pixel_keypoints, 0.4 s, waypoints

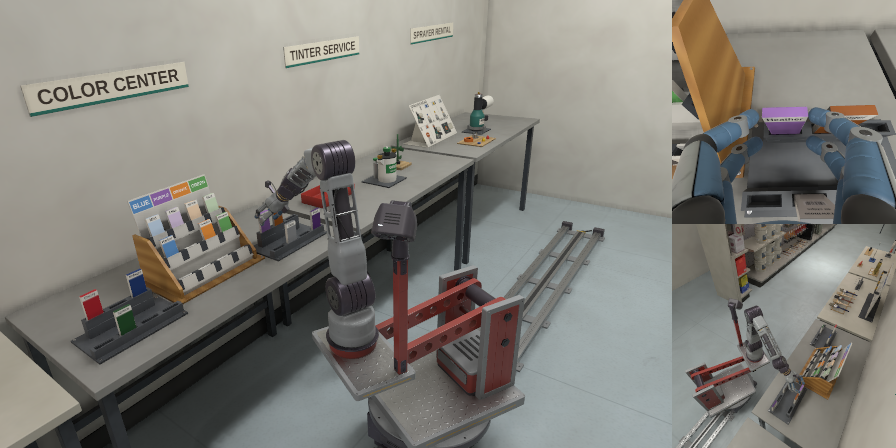R -280 -31 1973, -50 50 70, 62 -35 70, 55, tips 18 -35 147, 18 36 147, -18 34 146, -18 -34 146. Base. Camera 903, -6 -91 -41

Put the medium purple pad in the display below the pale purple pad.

R443464502424493504436484500t500500500i500500500m500500500r500500500 B500500500
